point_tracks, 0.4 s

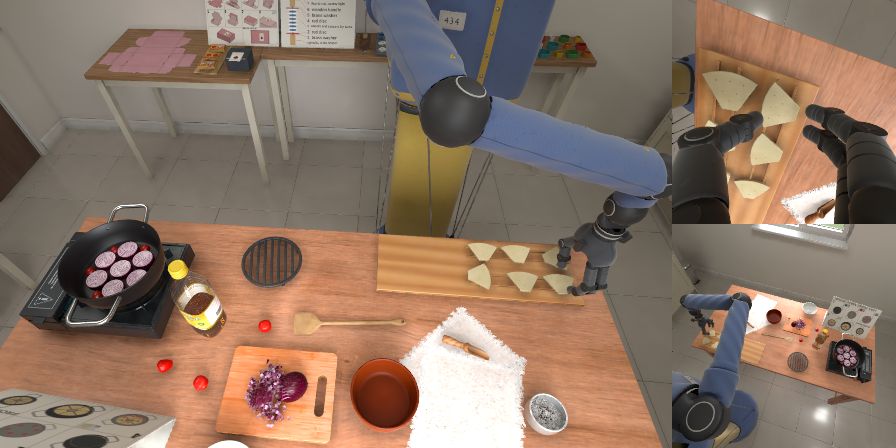R 620 135 1030, 2 65 76, 14 75 -64, 54, tips 0 -39 176, 15 37 178, -15 37 177. Base. Camera 970, -3 -64 -77
0: (591.8, 246.8, 0.938)
1: (562.4, 262.5, 1.054)
2: (577.2, 286.0, 1.006)
3: (0.000, -0.039, 0.176)
4: (0.015, 0.037, 0.178)
5: (-0.015, 0.037, 0.177)
base: (0.000, 0.000, 0.000)

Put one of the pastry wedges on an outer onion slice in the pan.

0: (588.8, 247.5, 0.946)
1: (559.2, 261.4, 1.065)
2: (576.1, 288.7, 1.009)
3: (0.000, -0.048, 0.176)
4: (0.015, 0.046, 0.178)
5: (-0.015, 0.046, 0.177)
